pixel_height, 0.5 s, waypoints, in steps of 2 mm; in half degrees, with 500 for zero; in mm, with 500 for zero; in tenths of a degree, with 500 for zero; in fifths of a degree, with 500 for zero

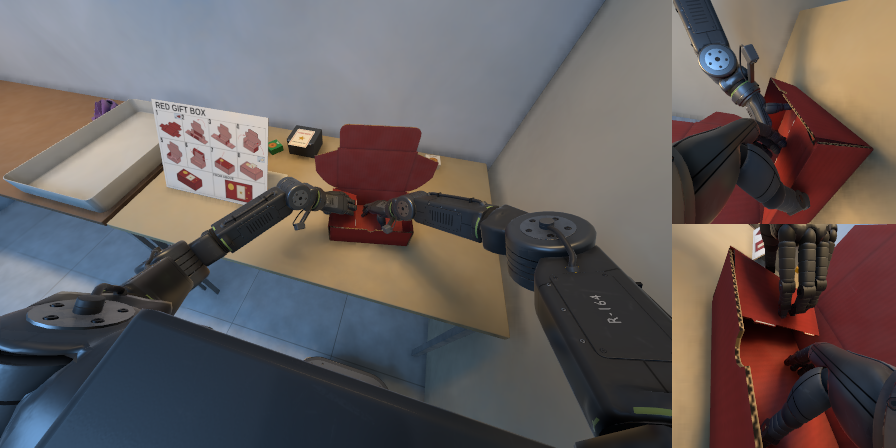R 128 629 457, 0 100 2, -63 -1 78, 81, tips 13 -11 103, 18 89 104, 3 90 105, -10 90 102, -24 88 86. L 11 571 458, 12 88 47, -99 8 9, 61, tips 13 -3 104, 18 -77 105, 3 -76 105, -10 -76 102, -23 -76 91. Base. Head 16 54. Camera 1423, 0 81 59, 100 0 0

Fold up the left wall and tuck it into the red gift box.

R373227389493499496492t500499500i500499500m501476502r500499500l501499501 L338213421500500501489t500494500i500506500m500505500r500505500l499505500 B500500500
